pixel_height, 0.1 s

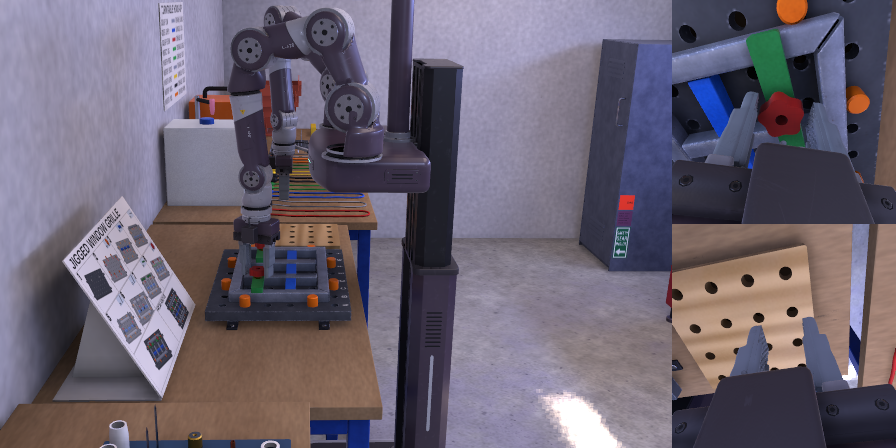R -146 565 2158, 0 100 0, -4 0 100, 35. L -171 602 1605, 0 100 0, -93 0 36, 47. Base. Camera 692, 0 29 96, 100 -2 0

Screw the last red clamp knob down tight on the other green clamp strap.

R283193127500500500500 L256269089500443500500 B500500500
